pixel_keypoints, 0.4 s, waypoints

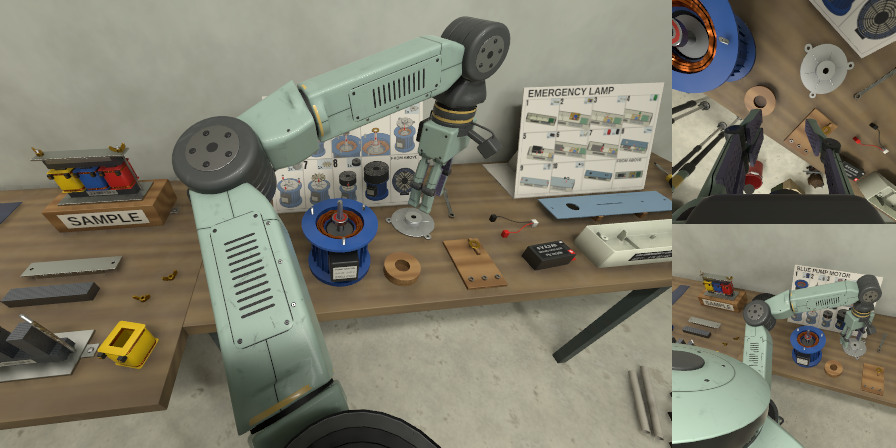R 184 -59 552, 0 74 68, 71 -48 52, 55. Base. Camera 514, 0 -73 -68

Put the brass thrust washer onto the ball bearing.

R665427640630503639655489605
